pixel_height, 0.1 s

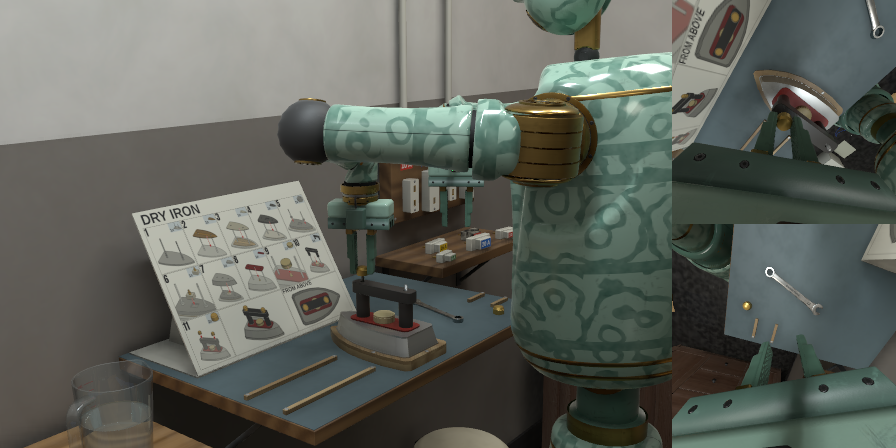R 238 343 1636, 0 100 -1, -98 0 19, 35. L 37 378 1416, 1 100 -1, 96 -1 -27, 20. Base. Camera 525, -1 21 98, 100 3 0

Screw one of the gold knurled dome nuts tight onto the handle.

R455219182 L361268143500500500495 B500500500
